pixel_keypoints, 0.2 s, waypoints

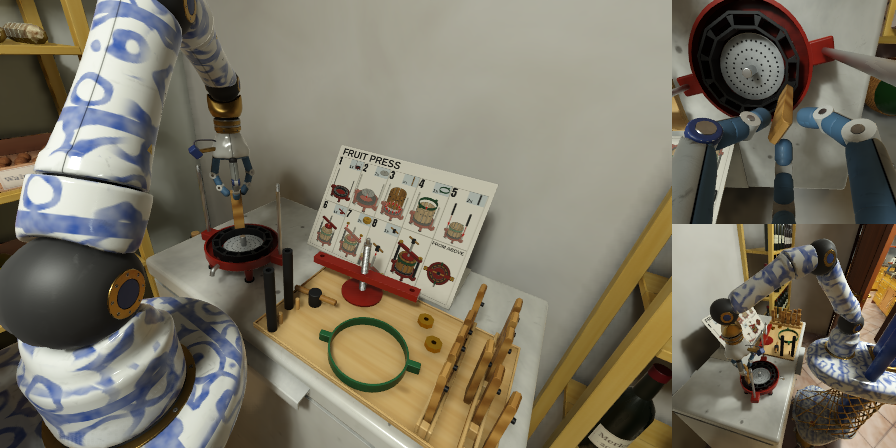R -258 -83 798, -3 90 43, -38 -41 83, 28, tips 0 -22 147, 19 11 147, -19 11 147. Base. Camera 514, 5 -86 -50

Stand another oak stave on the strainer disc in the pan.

R394379500400454504398446496t500499500i500500500m500500500
